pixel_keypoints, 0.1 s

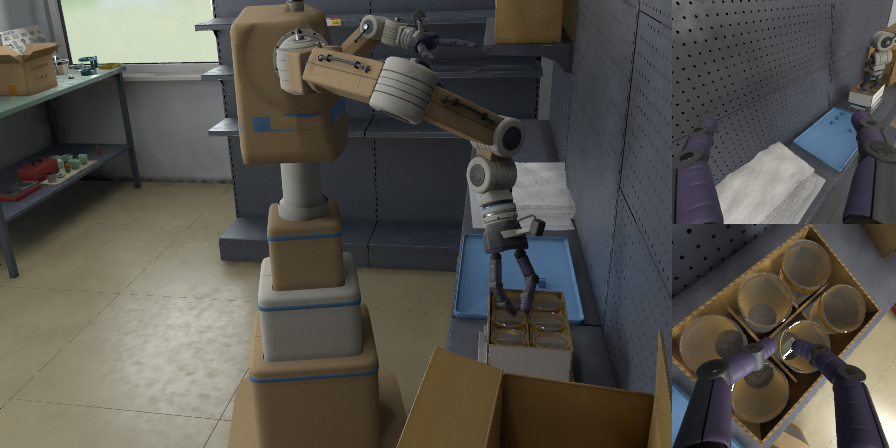R 316 142 1204, 17 98 -13, -84 7 -54, 14, tips 0 -16 146, 0 15 147. L 306 -453 1834, 59 40 -70, -81 36 -47, 126, tips 0 75 146, 0 -74 147. Base. Camera 723, -5 -92 -38

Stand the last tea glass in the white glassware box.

R666491491689591492672595490i500500500 B500500500
